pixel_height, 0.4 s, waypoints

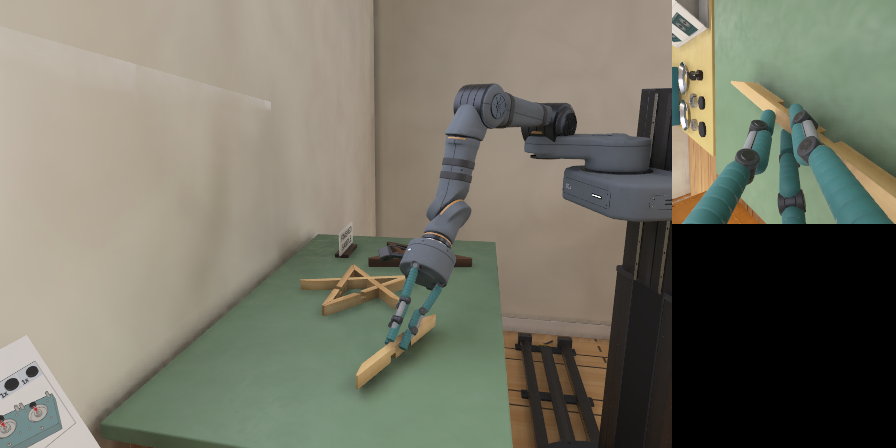R 100 443 884, -44 66 -60, -50 38 78, 19. Base. Camera 486, -1 24 97, 100 3 0

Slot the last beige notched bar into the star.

R395320078500501500481 B500500500
